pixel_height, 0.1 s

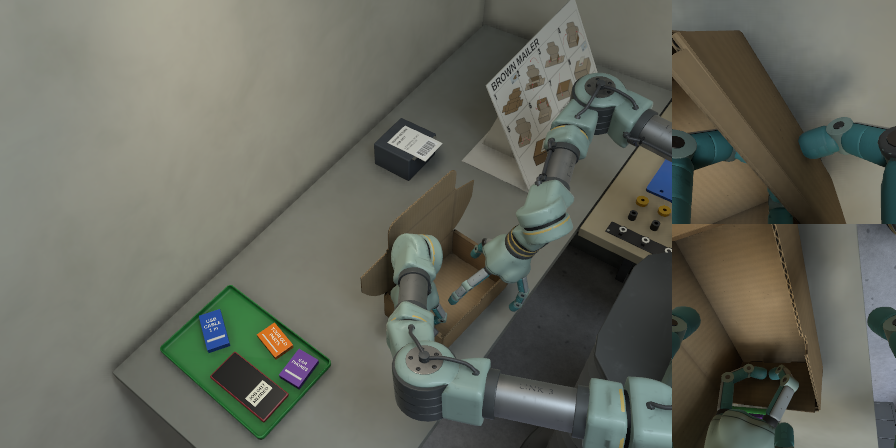R 206 1091 717, -34 94 8, 2 9 -100, 133, tips 0 -75 147, 64 38 147, -65 37 146. L 71 1183 689, -1 100 -1, -70 -1 -71, 16, tips 0 20 129, 11 -9 128, -11 -10 128. Base. Camera 1208, -6 77 63, 100 8 0

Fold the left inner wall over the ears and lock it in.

R468297099504494501500t500500500i500500500m500500500 L413324021500500499485t500495499i499504499m502504498 B500500500
